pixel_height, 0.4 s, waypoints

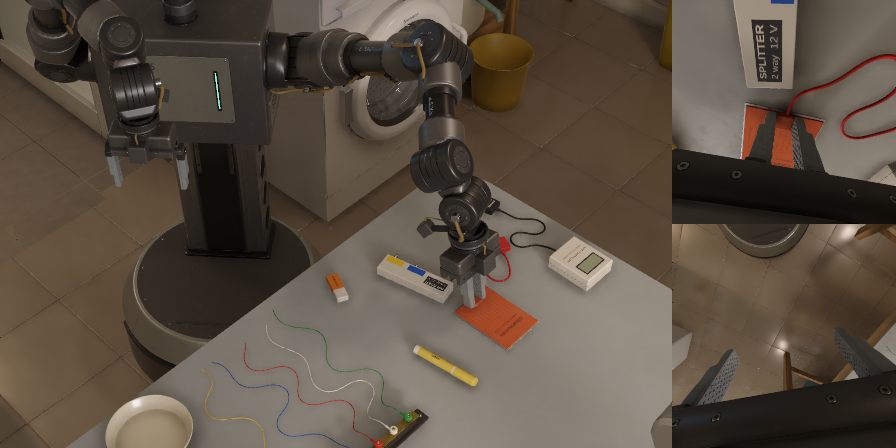R -360 1229 1367, 0 100 0, 100 0 -8, 110. L 221 1384 1214, 13 98 -14, 71 0 71, 20. Camera 1402, -1 70 71, 100 2 0

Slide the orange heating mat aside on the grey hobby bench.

R150179173 L472295016500500500490
